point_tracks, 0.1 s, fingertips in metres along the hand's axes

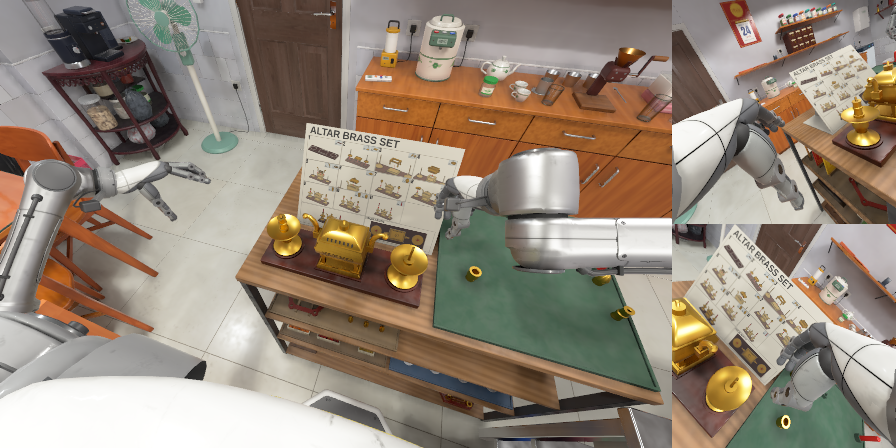R 229 -1 547, 0 64 77, 3 -77 64, 36, tips 14 25 134, 26 77 135, 7 77 135, -11 44 71. L -374 -66 670, 44 46 77, -55 82 -18, 104, tips 9 10 133, 25 -112 135, 6 -113 135, -11 -113 131. Base. Camera 655, 0 -63 -78
0: (468.2, 177.8, 0.455)
1: (448.7, 232.9, 0.530)
2: (442.4, 212.3, 0.565)
3 thumb: (0.014, 0.025, 0.134)
4 index: (0.026, 0.077, 0.135)
5 middle: (0.007, 0.077, 0.135)
6 ring: (-0.011, 0.044, 0.071)
10: (140.0, 167.4, 0.577)
11: (171.5, 216.8, 0.658)
12: (203.2, 177.9, 0.681)
13 thumb: (0.009, 0.010, 0.133)
14 index: (0.025, -0.112, 0.135)
15 middle: (0.006, -0.113, 0.135)
16 ring: (-0.011, -0.113, 0.131)
base: (0.000, 0.000, 0.000)

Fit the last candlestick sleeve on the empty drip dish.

0: (502.2, 183.5, 0.447)
1: (477.4, 238.7, 0.522)
2: (469.7, 217.5, 0.557)
5 middle: (0.007, 0.076, 0.135)
6 ring: (-0.011, 0.044, 0.070)
10: (140.2, 167.5, 0.577)
11: (171.6, 217.0, 0.658)
12: (203.4, 178.1, 0.681)
